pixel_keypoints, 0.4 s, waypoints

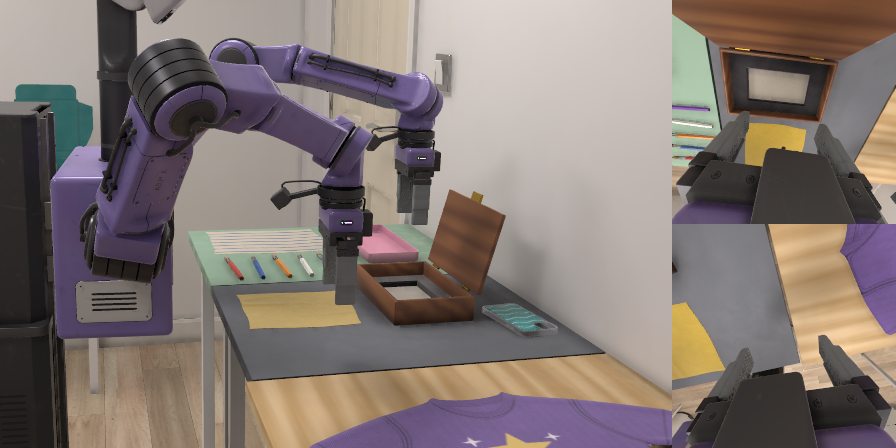R 3 92 1298, -3 98 22, 19 22 -96, 94. L 140 -22 1604, -3 98 22, 18 22 -96, 94. Base. Camera 508, 3 -98 -22

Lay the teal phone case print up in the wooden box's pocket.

R504474500494575500509608500 L577385500 B500500632
